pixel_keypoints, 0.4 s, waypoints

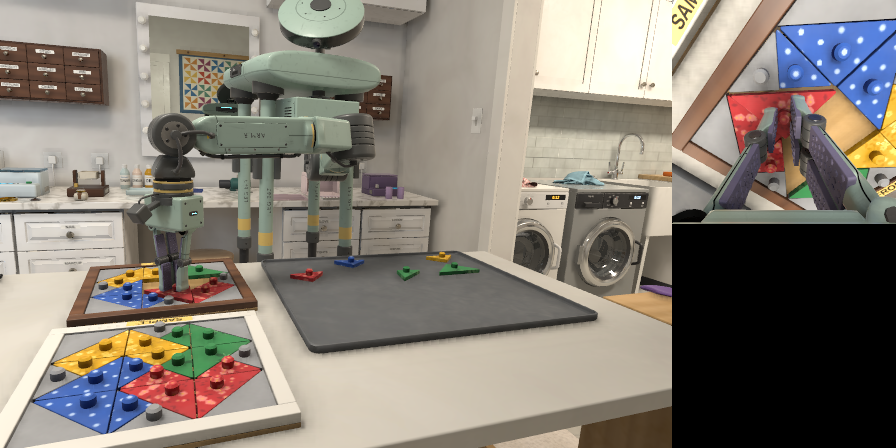R -276 96 767, -4 98 19, -90 -12 42, 13. Base. Camera 293, 4 -98 -19

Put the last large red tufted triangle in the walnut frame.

R340484498346587501338585494 B500500500
